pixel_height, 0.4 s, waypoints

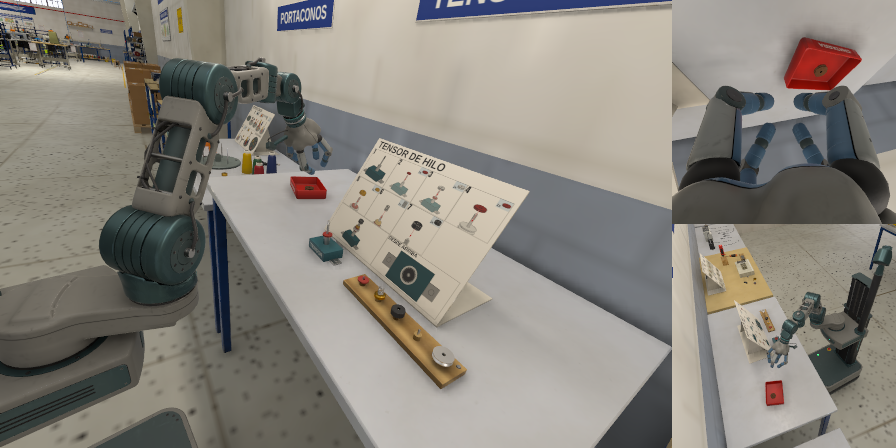R -41 264 956, 33 82 46, 13 -53 84, 44, tips 0 -31 157, 31 0 157, 0 31 157, -31 0 157. Base. Camera 415, 5 44 90, 99 -12 0

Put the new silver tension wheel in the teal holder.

R316174160496504488500t500500500i500500500m500500500r500500500 B500500500
